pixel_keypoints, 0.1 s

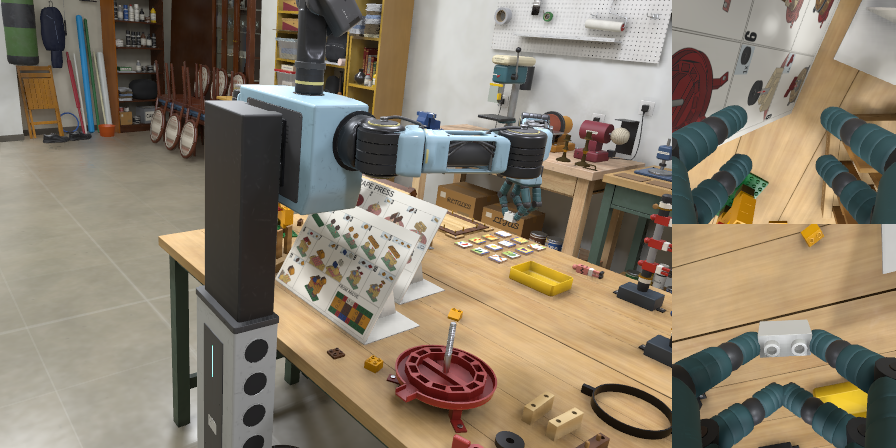R 464 -28 1426, -7 94 33, -41 -33 85, 24, tips 18 -20 130, 19 21 131, -19 4 125, -19 -6 125. L 11 -93 1791, -8 94 33, -53 24 -81, 45, tips 18 30 131, 19 -31 131, -19 -30 131, -19 30 131. Base. Camera 1501, 7 -94 -33

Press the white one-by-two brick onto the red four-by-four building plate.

R687411499683482504675477495t500528487i500457473m500477485r500523485 L506403499497461496509454501t500501500i500500500m500500500r500500500 B500500500
